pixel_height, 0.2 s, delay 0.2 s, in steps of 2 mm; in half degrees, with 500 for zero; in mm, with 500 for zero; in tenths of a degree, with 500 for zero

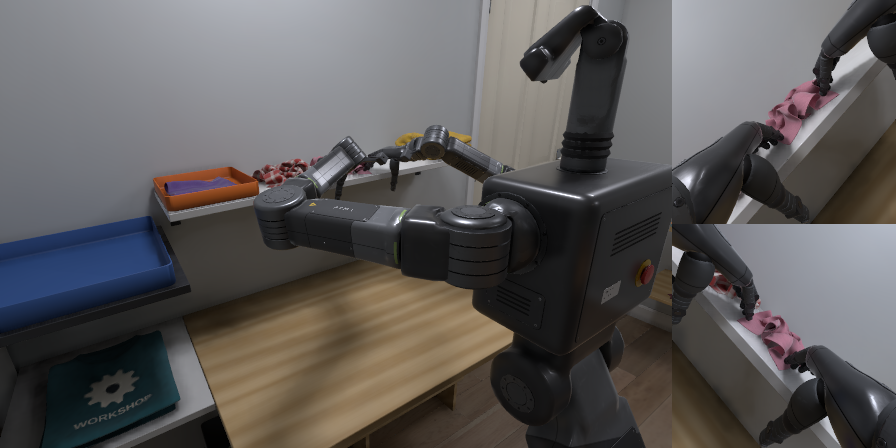R 127 287 1173, -30 88 37, -68 -47 56, 96, tips 15 -10 124, 21 105 125, 4 105 126, -13 105 121, -28 103 103. L -20 287 1094, -20 88 44, 17 47 -86, 96, tips 15 11 124, 21 -104 125, 4 -104 126, -13 -104 122, -28 -100 105. Base. Camera 1493, -2 35 94, 100 5 0

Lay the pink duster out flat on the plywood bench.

R383179600506500508500t500500500i500499500m500500500r500500500l500500500 L333188601509500502499t500500500i500502500m500500500r500500500l499497498 B500500500
